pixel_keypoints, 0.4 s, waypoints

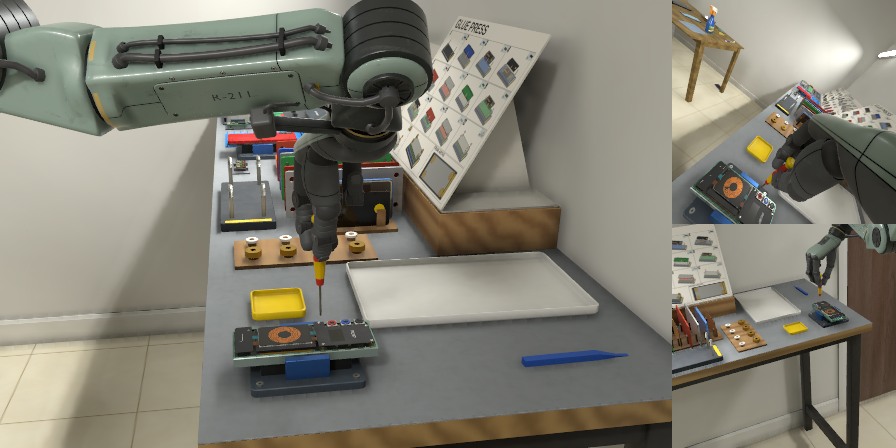R -16 17 749, -4 89 45, -22 -44 87, 1, tips 21 45 149, 31 67 150, 8 63 149, -14 50 70. Base. Camera 425, 0 -94 -35

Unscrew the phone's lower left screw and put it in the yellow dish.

R475361497477523499484510498t501506498i498493499m500500500r500500499 B500500500
